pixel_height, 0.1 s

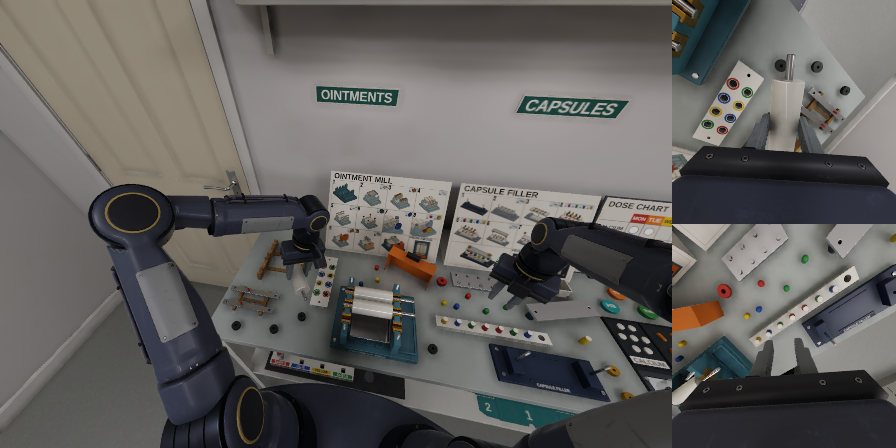R 413 533 286, 0 100 0, 76 0 -65, 30. L -114 573 388, -25 96 -10, -89 -27 -38, 39. Base. Camera 708, 0 69 72, 100 0 0

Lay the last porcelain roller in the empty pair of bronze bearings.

R501298174 L307278141497544512490 B500500500
